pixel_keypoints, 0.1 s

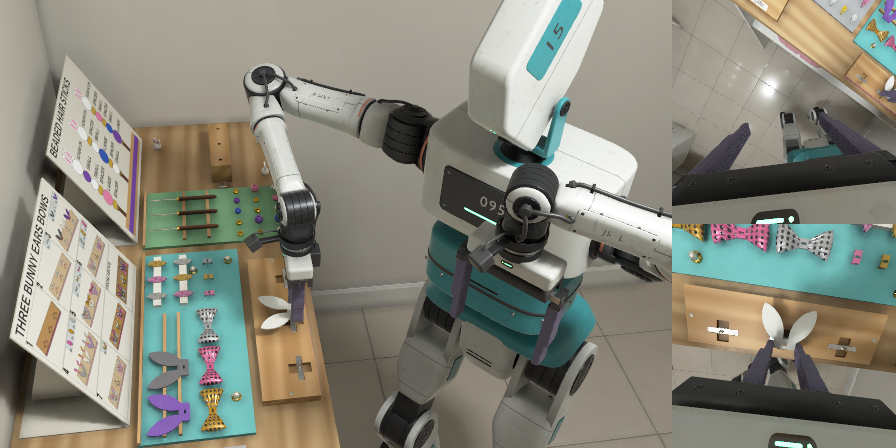R -81 169 1624, -4 76 65, -16 -65 75, 39. L 239 158 1186, -4 76 65, -77 -43 47, 128. Base. Camera 1235, 4 -76 -65

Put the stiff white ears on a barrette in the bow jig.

R460560502460630510460619493 L674570500 B500500500
